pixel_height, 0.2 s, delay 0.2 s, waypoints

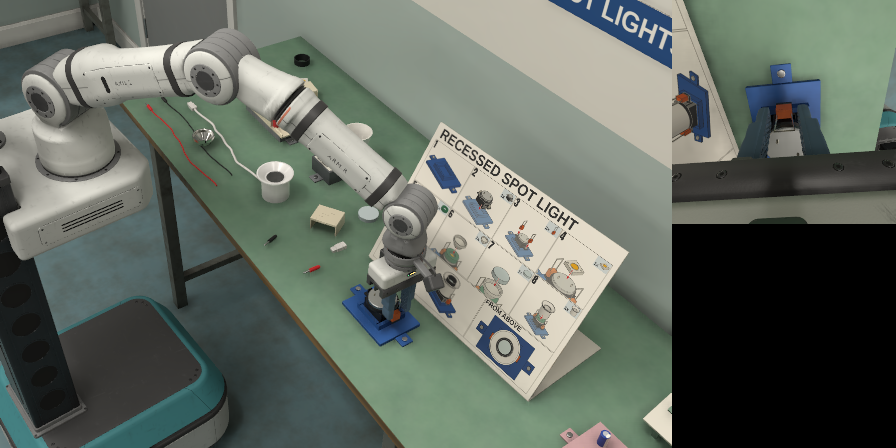R 143 1028 918, -1 100 0, -84 -1 -55, 27. Camera 1086, 2 67 74, 100 -4 0

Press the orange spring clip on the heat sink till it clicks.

R397298081500501500500
